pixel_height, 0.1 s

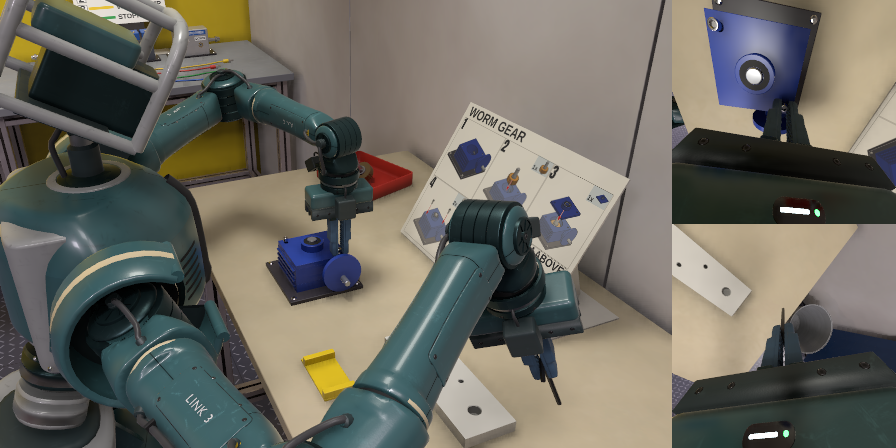R 222 482 572, 40 90 17, 90 -36 -24, 4. L -3 590 1031, -1 100 1, 95 0 32, 9. Base. Camera 666, -1 47 88, 100 2 0

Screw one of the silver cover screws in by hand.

R542364184500500500496 L338246076500501500491 B500500500
